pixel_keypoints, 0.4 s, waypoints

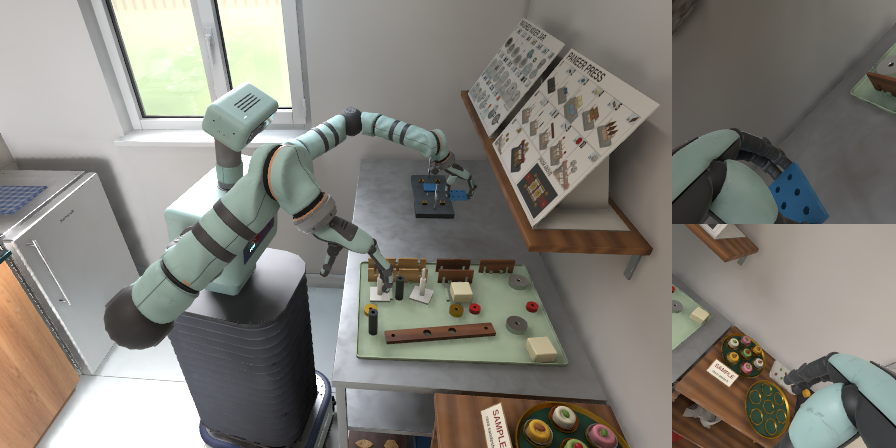R 30 82 649, 4 82 57, 96 14 -26, 81, tips 13 -10 103, 18 89 104, 3 90 105. L 398 -94 1356, 5 82 57, -100 0 9, 51, tips 13 -8 105, 20 -72 105, 5 -72 105. Base. Camera 874, -4 -82 -57

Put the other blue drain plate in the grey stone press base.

R517481500 L609372580597419576614419577t501488499i499507499m500505499 B500500500
